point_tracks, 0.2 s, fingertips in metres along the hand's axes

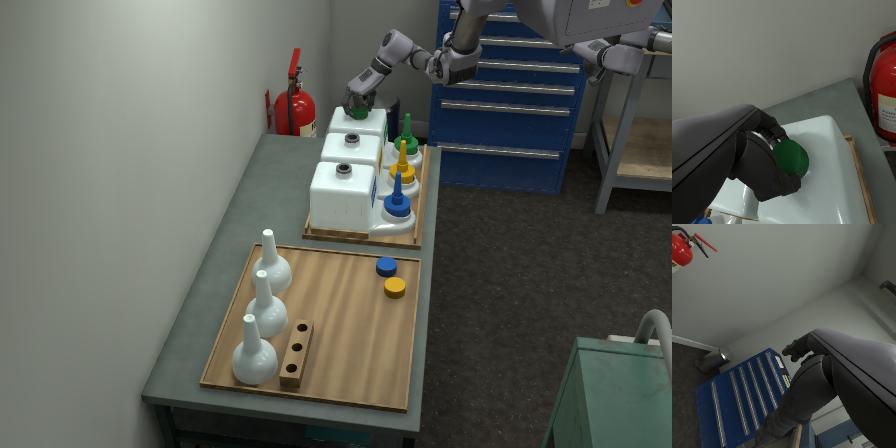R 707 -464 1976, 11 19 98, -54 -81 22, 96, tips 15 -12 123, 26 105 124, 5 106 125, -16 106 122, -40 102 103. L 73 -349 2055, 2 77 64, 95 -22 24, 44, tips 14 -18 124, 23 -78 125, 5 -78 125, -11 -40 60, -27 -38 54. Base. Camera 1234, -1 -77 -63
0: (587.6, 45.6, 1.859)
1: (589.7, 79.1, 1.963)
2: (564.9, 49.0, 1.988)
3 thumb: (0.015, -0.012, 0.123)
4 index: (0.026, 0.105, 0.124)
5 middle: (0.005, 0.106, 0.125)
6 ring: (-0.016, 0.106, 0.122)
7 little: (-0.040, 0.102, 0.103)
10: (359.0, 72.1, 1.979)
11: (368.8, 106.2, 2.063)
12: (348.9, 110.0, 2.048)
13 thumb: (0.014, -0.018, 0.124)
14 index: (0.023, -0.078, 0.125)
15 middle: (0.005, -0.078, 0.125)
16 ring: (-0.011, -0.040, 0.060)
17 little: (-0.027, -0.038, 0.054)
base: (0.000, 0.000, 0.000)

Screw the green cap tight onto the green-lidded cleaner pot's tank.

0: (587.7, 45.7, 1.858)
1: (589.8, 79.1, 1.963)
2: (565.0, 49.0, 1.988)
10: (358.9, 72.2, 1.978)
11: (366.8, 108.8, 2.051)
12: (350.5, 107.8, 2.057)
13 thumb: (0.018, -0.058, 0.110)
14 index: (0.021, -0.056, 0.120)
15 middle: (0.005, -0.056, 0.118)
16 ring: (-0.011, -0.041, 0.058)
17 little: (-0.027, -0.039, 0.053)
